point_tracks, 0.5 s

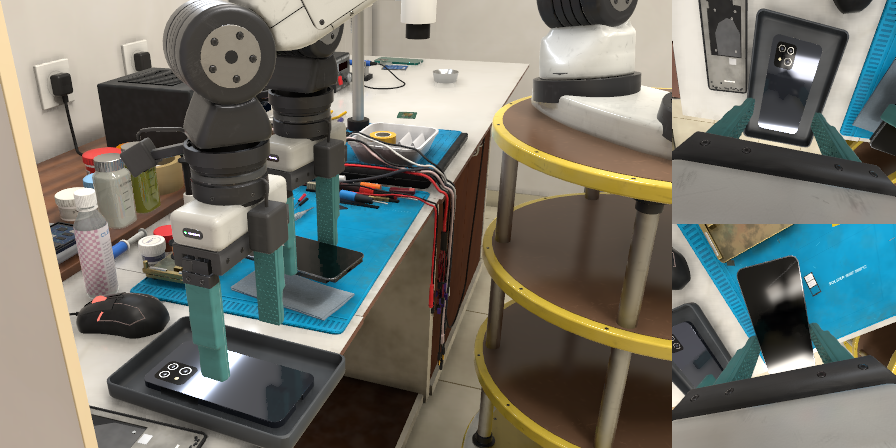R -34 29 767, 2 91 41, 54 -36 76, 75. L -85 105 602, 2 91 41, 42 -38 82, 86. Camera 1186, -2 -91 -41
0: (302.5, 150.8, 0.718)
1: (282.7, 263.6, 0.731)
2: (328.5, 232.9, 0.803)
10: (232.7, 217.2, 0.553)
11: (272.1, 307.7, 0.646)
12: (210.8, 366.9, 0.559)

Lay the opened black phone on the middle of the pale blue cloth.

0: (301.4, 183.9, 0.726)
1: (284.4, 292.9, 0.744)
2: (325.1, 262.8, 0.808)
10: (252.8, 139.2, 0.519)
11: (291.8, 246.4, 0.611)
12: (229.6, 299.7, 0.524)
